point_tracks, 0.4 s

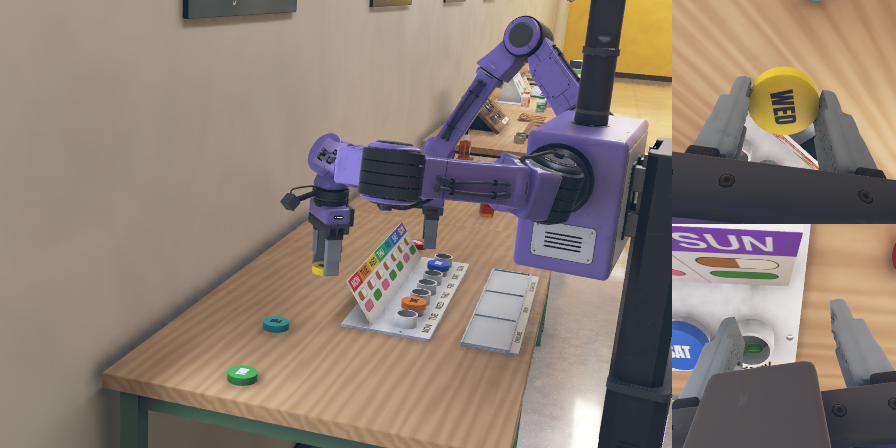R 227 37 2150, -6 96 27, 6 -27 96, 70. L -20 78 1695, -7 96 27, -36 -27 89, 50. Base. Camera 660, 6 -96 -27
0: (432.6, 190.3, 2.118)
1: (428.9, 243.5, 2.107)
2: (427.5, 232.9, 2.194)
10: (328.9, 203.2, 1.663)
11: (318.2, 257.9, 1.726)
12: (331.0, 269.5, 1.664)
base: (0.000, 0.000, 0.000)

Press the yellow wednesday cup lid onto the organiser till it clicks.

0: (427.2, 184.9, 2.176)
1: (422.0, 236.4, 2.165)
2: (423.9, 226.8, 2.252)
10: (385.8, 189.6, 1.739)
11: (372.4, 243.8, 1.793)
12: (390.4, 251.6, 1.749)
